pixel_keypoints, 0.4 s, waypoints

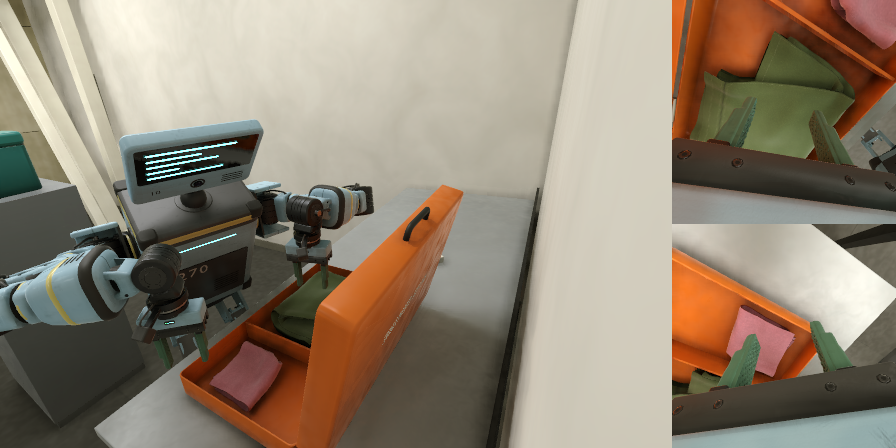R -301 269 663, 7 92 39, -98 14 -15, 59. L -64 158 891, 6 92 39, -95 -6 29, 62. Base. Camera 678, -7 -92 -39

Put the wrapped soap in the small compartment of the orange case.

R318626498356690503315706494 L499503600487557591516559599 B500500500
